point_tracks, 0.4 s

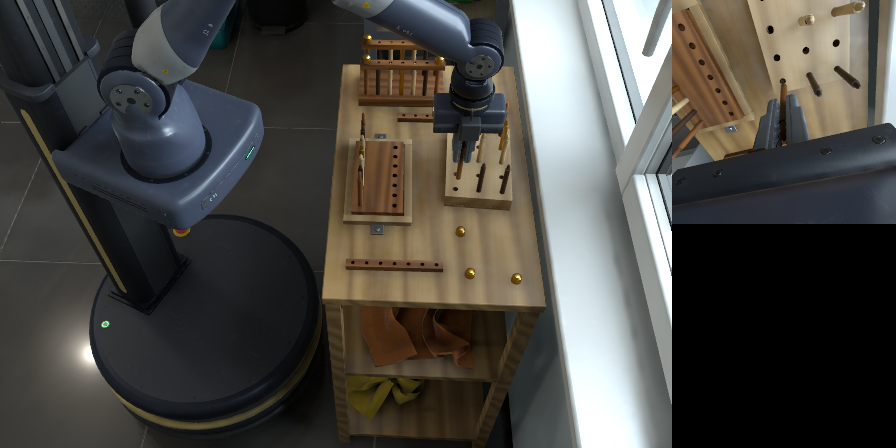R 217 -120 1162, 4 60 80, 100 2 -7, 8. Base. Camera 992, -4 -60 -80
0: (469.1, 101.2, 1.067)
1: (452.9, 152.9, 1.163)
2: (469.2, 153.2, 1.161)
base: (0.000, 0.000, 0.000)

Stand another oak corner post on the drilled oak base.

0: (415.2, 116.3, 1.061)
1: (405.3, 167.1, 1.158)
2: (417.0, 167.3, 1.157)
